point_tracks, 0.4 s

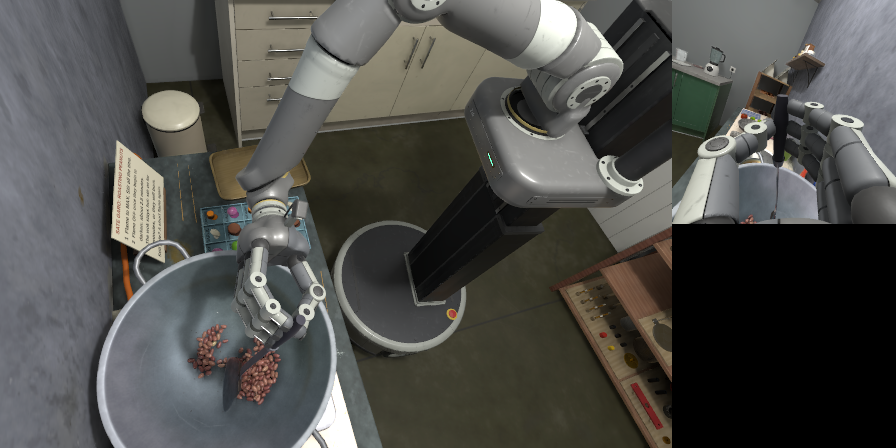R -74 140 518, 20 80 -56, -85 -15 -51, 9, tips 0 -22 175, 30 12 178, 0 11 178, -30 11 177. Base. Camera 950, 18 -48 -86
0: (273.3, 250.5, 0.585)
1: (291.8, 322.7, 0.525)
2: (272.6, 322.4, 0.510)
3: (0.000, -0.022, 0.175)
4: (0.030, 0.012, 0.178)
5: (0.000, 0.011, 0.178)
6: (-0.030, 0.011, 0.177)
base: (0.000, 0.000, 0.000)

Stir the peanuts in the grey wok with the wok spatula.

0: (291.7, 237.2, 0.553)
1: (311.2, 313.6, 0.495)
2: (297.2, 314.4, 0.487)
3: (0.000, 0.007, 0.161)
4: (0.030, -0.004, 0.171)
5: (0.000, -0.005, 0.171)
6: (-0.030, -0.004, 0.171)
